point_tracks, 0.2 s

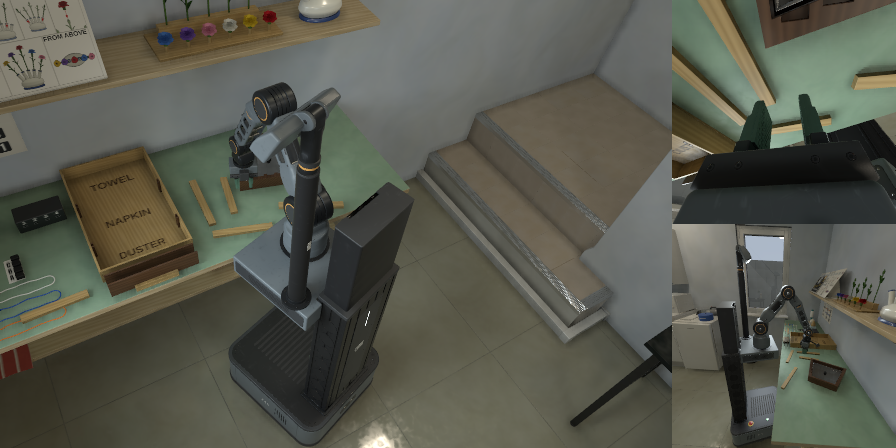R -328 -149 1933, -11 63 77, 98 -7 20, 36. Base. Camera 1534, 11 -63 -77
0: (242.2, 157.0, 1.840)
1: (234.8, 181.7, 1.927)
2: (250.7, 180.8, 1.939)
base: (0.000, 0.000, 0.000)

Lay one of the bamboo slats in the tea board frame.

0: (242.2, 156.9, 1.841)
1: (234.8, 181.6, 1.928)
2: (250.7, 180.7, 1.939)
base: (-0.038, -0.002, 0.102)
